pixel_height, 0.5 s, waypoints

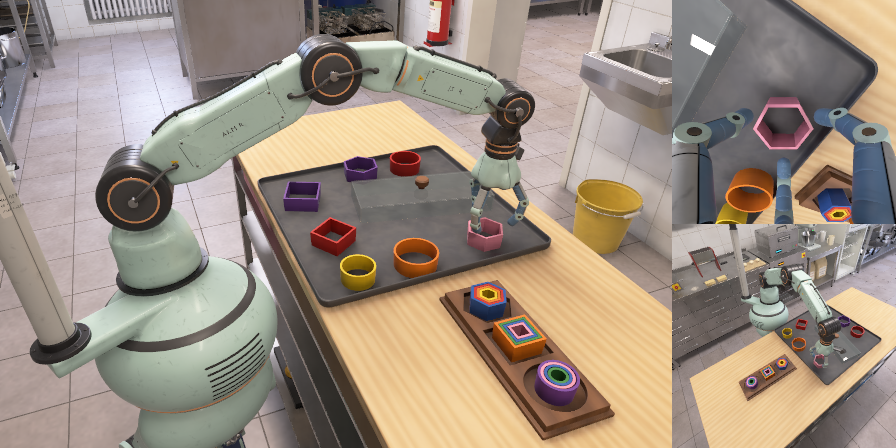R 310 641 965, 0 100 0, 33 0 -94, 77, tips 0 -47 146, 40 23 146, -40 23 146. Base. Camera 705, -1 56 83, 100 1 0

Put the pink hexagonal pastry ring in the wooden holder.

R486223047500500500498t500502500i498499500m502499500 B500500500
